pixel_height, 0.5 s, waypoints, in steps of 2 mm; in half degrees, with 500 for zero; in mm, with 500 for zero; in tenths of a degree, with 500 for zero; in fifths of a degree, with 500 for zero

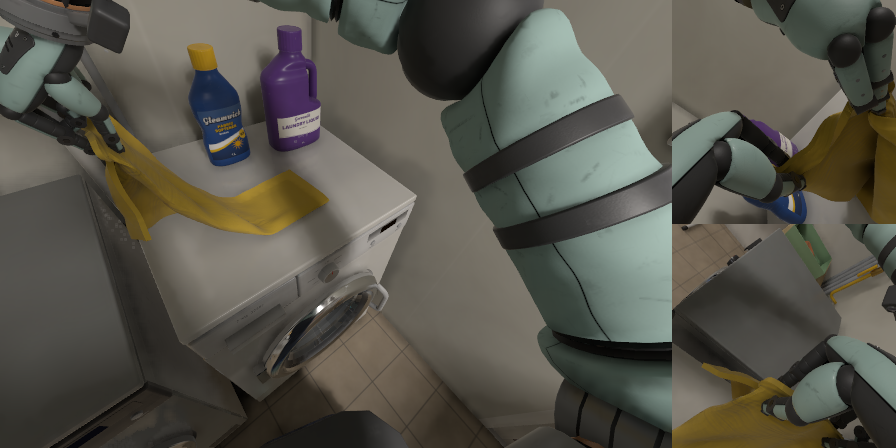R -249 178 250, 9 96 25, -88 19 -44, 0, tips 13 30 105, 15 44 106, 5 37 53. L -308 176 321, 22 96 19, -72 30 -63, 0, tips 13 -30 105, 14 -44 106, 5 -38 53. Base. Head -20 38. Camera 1290, 6 76 65, 100 -7 0

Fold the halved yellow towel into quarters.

R076113575501500504500t501517494i501483493m500500500 L064079576500500500500t501486495i503514494m500500500 B500500500
